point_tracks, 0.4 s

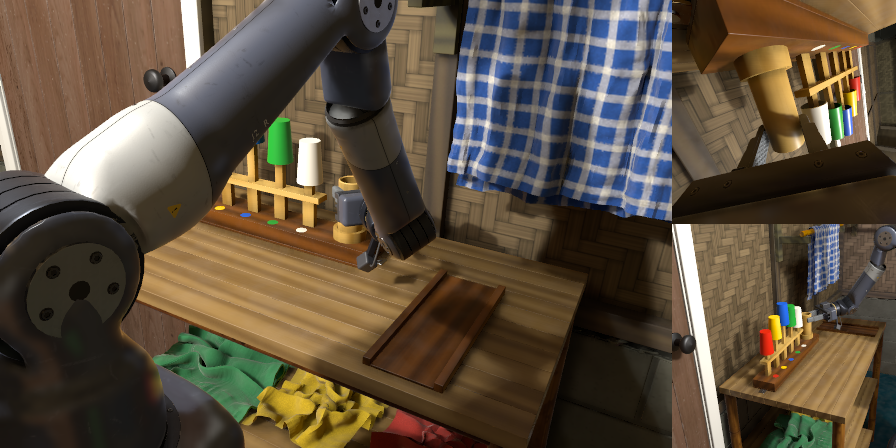R 28 -57 985, -31 -29 91, -95 11 -29, 44. Base. Camera 466, 2 -92 -40
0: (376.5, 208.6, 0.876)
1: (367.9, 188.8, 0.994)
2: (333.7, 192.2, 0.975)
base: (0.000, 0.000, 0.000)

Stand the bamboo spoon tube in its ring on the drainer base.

0: (376.5, 211.9, 0.878)
1: (366.7, 191.8, 0.995)
2: (335.0, 195.1, 0.978)
